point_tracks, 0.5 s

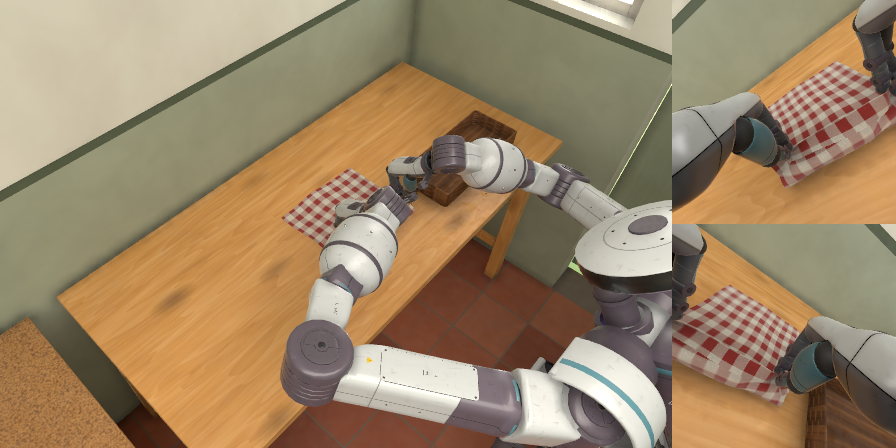R 187 -83 1580, 0 64 77, -72 -54 44, 0, tips 21 46 154, 31 62 155, 7 59 153. L 48 33 1480, -1 64 77, 71 54 -44, 0, tips 20 -51 154, 29 -62 155, 6 -61 154. Base. Camera 1246, 0 -64 -77
0: (403.2, 164.9, 1.488)
1: (401.9, 196.3, 1.576)
2: (396.6, 192.8, 1.584)
3: (0.021, 0.046, 0.154)
4: (0.031, 0.062, 0.155)
5: (0.007, 0.059, 0.153)
10: (354.2, 205.8, 1.388)
11: (355.2, 237.1, 1.476)
12: (349.9, 233.1, 1.485)
13: (0.020, -0.051, 0.154)
14: (0.029, -0.062, 0.155)
15: (0.006, -0.061, 0.154)
base: (0.000, 0.000, 0.000)

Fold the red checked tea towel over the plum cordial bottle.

0: (385.7, 159.5, 1.533)
1: (385.0, 190.3, 1.621)
2: (380.0, 186.8, 1.630)
3: (0.025, 0.078, 0.141)
4: (0.028, 0.041, 0.146)
5: (0.007, 0.052, 0.150)
10: (335.5, 198.2, 1.434)
11: (337.4, 228.8, 1.522)
12: (332.3, 224.9, 1.531)
13: (0.024, -0.081, 0.141)
14: (0.029, -0.041, 0.146)
15: (0.007, -0.053, 0.150)
